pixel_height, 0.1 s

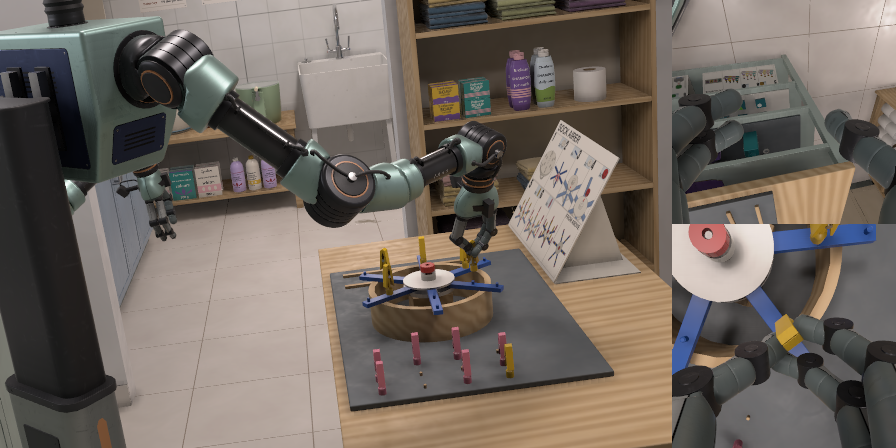R 194 620 1712, -9 94 32, 89 -7 45, 0, tips 0 -6 143, 12 14 146, -12 -3 143. L -464 614 2075, 16 97 19, 4 -20 98, 54, tips 0 36 145, 12 -35 147, -12 -35 146. Base. Camera 789, -4 30 95, 99 12 0

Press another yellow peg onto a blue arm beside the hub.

R472247169500500500500t500524485i500474487m500485491 L169225175500500500501t500500500i500500500m500500500 B500500500
